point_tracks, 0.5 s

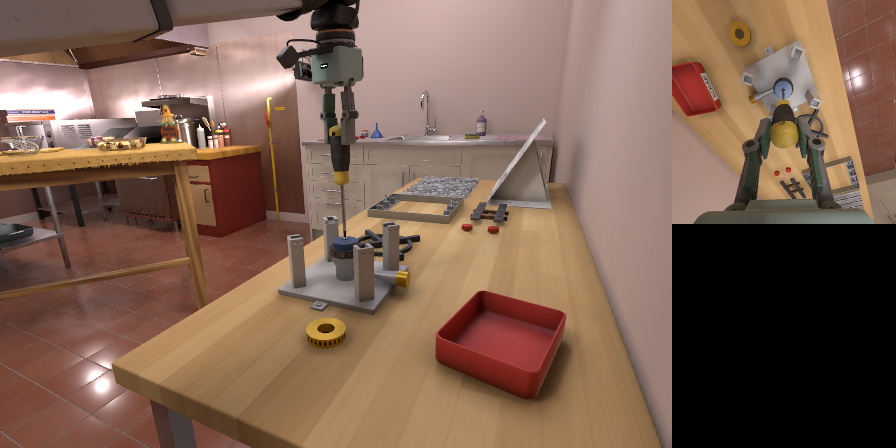R 6 -153 633, 5 96 29, -64 -19 74, 32. Base. Camera 311, -4 -96 -28
0: (335.4, 58.8, 0.599)
1: (348.7, 134.4, 0.614)
2: (329.0, 134.1, 0.653)
base: (0.000, 0.000, 0.000)

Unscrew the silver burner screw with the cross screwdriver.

0: (335.9, 61.1, 0.598)
1: (344.0, 136.2, 0.636)
2: (333.6, 137.0, 0.628)
